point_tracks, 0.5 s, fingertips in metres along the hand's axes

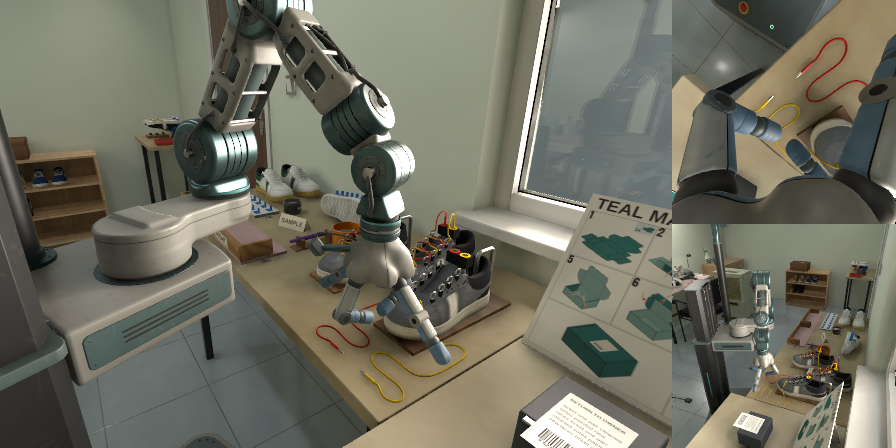R 63 165 626, -1 94 35, 78 -21 59, 13, tips 0 -16 128, 131 0 131, 0 16 128, -131 0 131. Base. Camera 456, 0 -94 -35
0: (377.3, 257.6, 0.584)
1: (366.2, 327.7, 0.617)
2: (380.9, 320.1, 0.636)
3 thumb: (0.000, -0.016, 0.128)
4 index: (0.131, 0.000, 0.131)
5 middle: (0.000, 0.016, 0.128)
6 ring: (-0.131, 0.000, 0.131)
base: (0.000, 0.000, 0.000)

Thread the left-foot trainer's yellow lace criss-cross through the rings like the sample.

0: (376.8, 287.1, 0.554)
1: (365.2, 358.9, 0.587)
2: (381.4, 350.6, 0.605)
3 thumb: (0.000, -0.016, 0.127)
